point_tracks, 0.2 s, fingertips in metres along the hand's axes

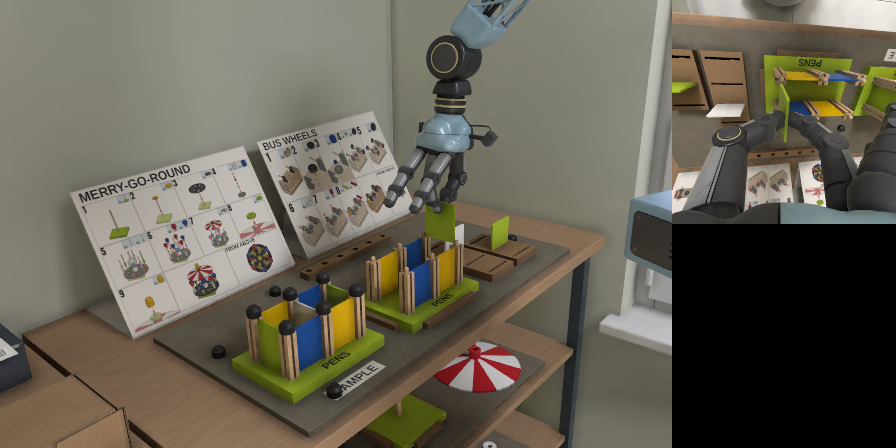R 209 -43 1289, -4 96 27, -69 16 -70, 0, tips 0 -9 174, 30 126 155, 0 10 177, -30 126 156. Camera 627, -5 -93 -36
0: (445.7, 140.8, 1.257)
1: (443.3, 200.4, 1.296)
2: (437.4, 201.8, 1.282)
3 thumb: (0.000, -0.009, 0.174)
4 index: (0.030, 0.126, 0.155)
5 middle: (0.000, 0.010, 0.177)
6 ring: (-0.030, 0.126, 0.156)

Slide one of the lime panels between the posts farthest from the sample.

0: (445.6, 143.4, 1.259)
1: (443.2, 202.9, 1.298)
2: (437.3, 204.3, 1.284)
3 thumb: (0.000, 0.021, 0.156)
5 middle: (0.000, -0.037, 0.143)
